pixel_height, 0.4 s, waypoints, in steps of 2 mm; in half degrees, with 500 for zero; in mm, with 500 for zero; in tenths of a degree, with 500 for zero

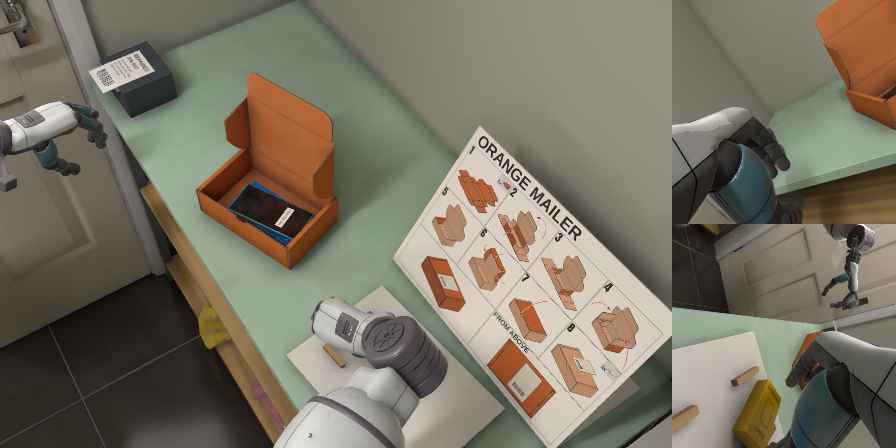R 32 1071 573, 25 82 52, -89 -2 45, 55, tips 21 6 153, 21 109 155, 8 55 93. L -466 1034 908, 21 94 27, -59 34 -73, 45, tips 21 -25 153, 30 -90 154, 6 -91 155. Base. Camera 1932, 0 81 58, 100 0 0

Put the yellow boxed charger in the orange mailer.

R357333415505500497500t500500500i500500500m500500500 L083152449500500500499t500501500i500500500m500499500 B500500500
